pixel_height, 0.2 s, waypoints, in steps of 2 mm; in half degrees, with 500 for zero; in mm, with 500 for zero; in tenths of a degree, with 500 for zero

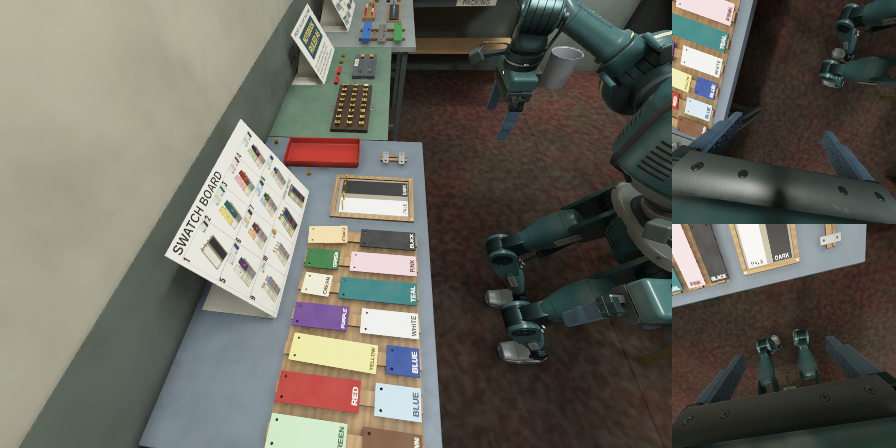R 351 428 623, 0 100 0, 11 0 99, 110. L 387 468 164, -10 98 16, 99 10 -2, 110. Base. Camera 1515, -4 79 61, 100 5 0

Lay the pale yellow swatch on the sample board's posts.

R496118543 L607323518508471493500
